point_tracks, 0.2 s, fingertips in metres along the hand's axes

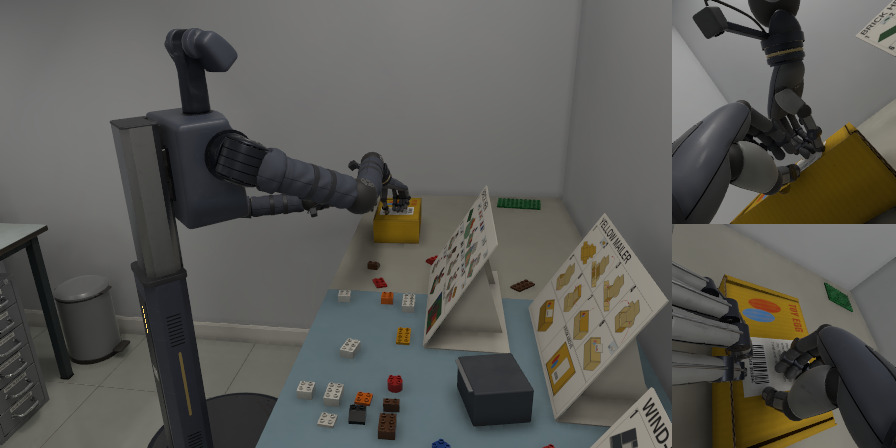R 191 -50 1873, 9 92 39, 68 -34 65, 21, tips 22 29 125, 21 65 125, 4 65 125, -12 66 122, -28 67 109. L 125 -67 1896, 89 45 6, -42 77 48, 12, tips 15 -31 125, 21 -57 126, 4 -58 125, -12 -58 122, -27 -60 109. Base. Camera 726, -5 -93 -36
0: (389.3, 175.0, 1.826)
1: (387.2, 210.4, 1.859)
2: (394.7, 206.6, 1.886)
3 thumb: (0.022, 0.029, 0.125)
4 index: (0.021, 0.065, 0.125)
5 middle: (0.004, 0.065, 0.125)
6 ring: (-0.012, 0.066, 0.122)
7 little: (-0.028, 0.067, 0.109)
10: (340.2, 187.8, 1.889)
11: (369.0, 207.3, 1.904)
12: (373.1, 200.1, 1.889)
13 thumb: (0.015, -0.031, 0.125)
14 index: (0.021, -0.057, 0.126)
15 middle: (0.004, -0.058, 0.125)
16 ring: (-0.012, -0.058, 0.122)
17 little: (-0.027, -0.060, 0.109)
base: (0.000, 0.000, 0.000)

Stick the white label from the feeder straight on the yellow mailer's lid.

0: (389.4, 174.9, 1.824)
1: (387.6, 210.2, 1.859)
2: (394.7, 206.5, 1.884)
3 thumb: (0.022, 0.031, 0.124)
7 little: (-0.028, 0.068, 0.109)
10: (340.5, 187.9, 1.888)
11: (369.6, 206.8, 1.902)
12: (373.2, 200.6, 1.889)
13 thumb: (0.015, -0.035, 0.124)
14 index: (0.021, -0.057, 0.125)
17 little: (-0.028, -0.060, 0.109)
